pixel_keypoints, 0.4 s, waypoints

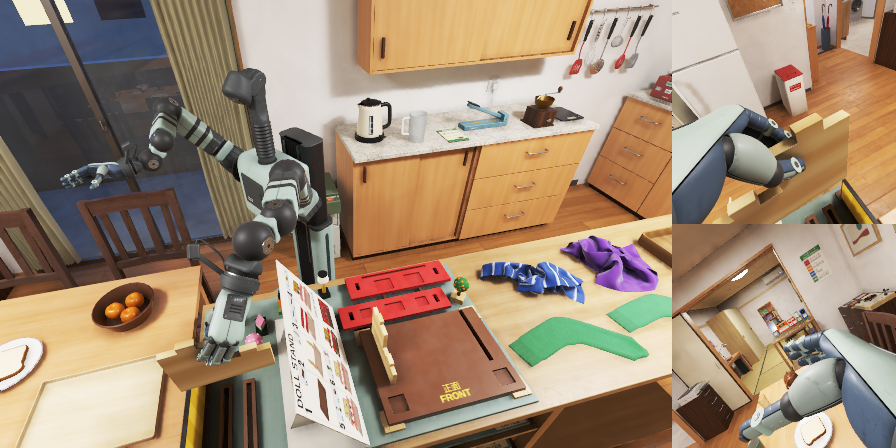R -727 -114 966, -30 66 -69, -95 -22 20, 81, tips 13 -10 103, 18 89 104, 3 90 105, -11 90 102. L -221 214 576, -53 74 42, -23 -60 77, 7, tips 13 -29 104, 18 -49 105, 3 -48 105, -10 -47 102. Base. Camera 942, -3 -79 -62

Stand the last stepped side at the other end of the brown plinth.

R276405500258444500230433500 L397620500370680495368695505t499486495i499507497m500503499r500502499 B426543499
